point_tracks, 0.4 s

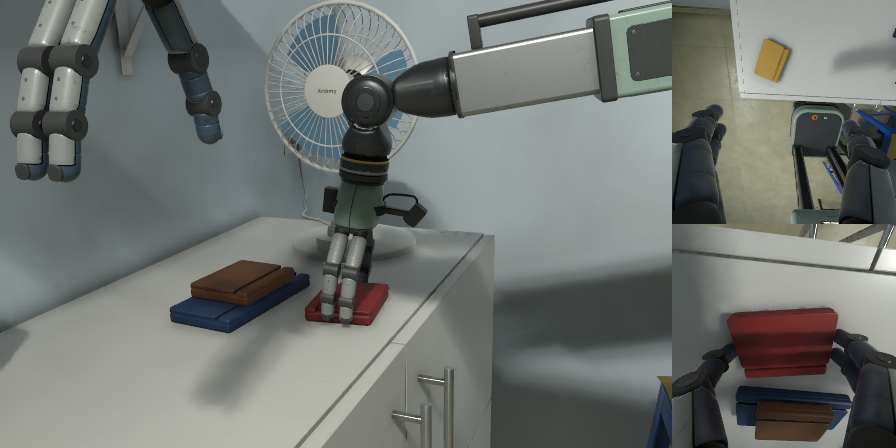R 18 88 881, -10 96 26, -28 23 -93, 103, tips 0 -60 146, 12 60 147, -12 60 147. L -122 -55 429, 3 97 24, 41 -23 88, 126, tips 0 75 145, 12 -74 147, -12 -74 147. Camera 1122, -3 -97 -24
0: (359.4, 200.8, 0.850)
1: (361.0, 277.2, 0.939)
2: (336.1, 308.0, 0.824)
3: (0.000, -0.060, 0.146)
4: (0.012, 0.060, 0.147)
5: (-0.012, 0.060, 0.147)
10: (117.3, -71.7, 0.400)
11: (206.0, 122.5, 0.493)
12: (47.7, 151.7, 0.364)
13: (0.000, 0.075, 0.145)
14: (0.012, -0.074, 0.147)
15: (-0.012, -0.074, 0.147)

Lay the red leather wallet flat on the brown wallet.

0: (359.7, 203.4, 0.851)
1: (360.9, 280.0, 0.937)
2: (337.2, 309.7, 0.828)
3: (0.000, -0.057, 0.148)
4: (0.012, 0.056, 0.148)
5: (-0.012, 0.056, 0.148)
10: (117.3, -71.6, 0.400)
11: (205.9, 122.7, 0.493)
12: (47.6, 151.9, 0.364)
